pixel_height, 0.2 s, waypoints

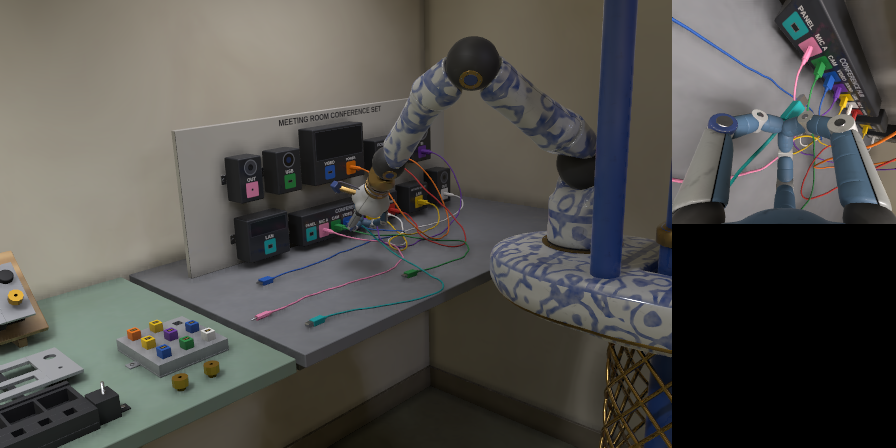R 38 431 1589, -26 71 65, 66 -36 66, 0, tips 0 -9 133, 5 3 130, -8 7 133. Base. Camera 526, -1 26 97, 100 5 0

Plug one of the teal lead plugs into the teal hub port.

R340229074501482501501t500513490i486492488m518488483 B500500500
